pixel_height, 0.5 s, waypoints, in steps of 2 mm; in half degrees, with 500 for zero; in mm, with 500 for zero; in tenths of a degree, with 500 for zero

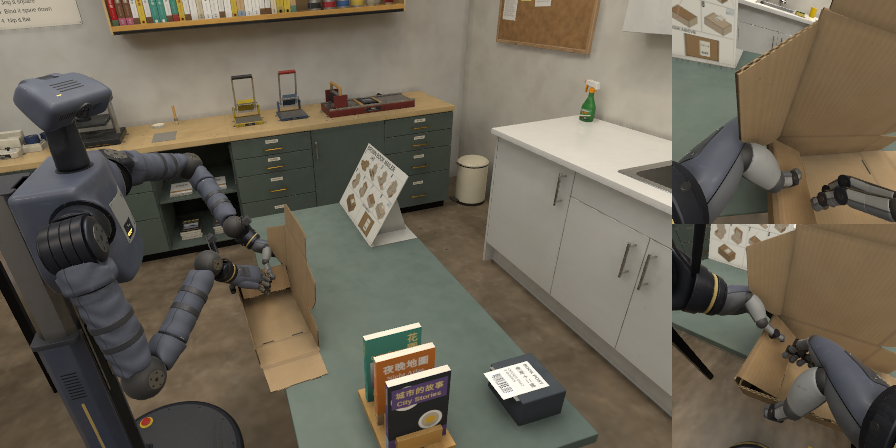R -317 789 1096, -18 90 40, 94 4 33, 78, tips 15 0 124, 21 93 125, 4 93 125, -12 94 122, -28 94 107. L -224 795 1170, 28 66 -69, -88 -11 -46, 48, tips 18 -16 124, 20 -78 125, 4 -80 126, -13 -85 122, -28 -75 109. Base. Camera 1664, -3 47 88, 100 6 0

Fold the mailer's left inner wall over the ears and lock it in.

R248288433506499502500t500500500m500500500r500500500l500500500 L281272434495502505501t497501500i501499500m500500499r500500500l500497500 B500500500
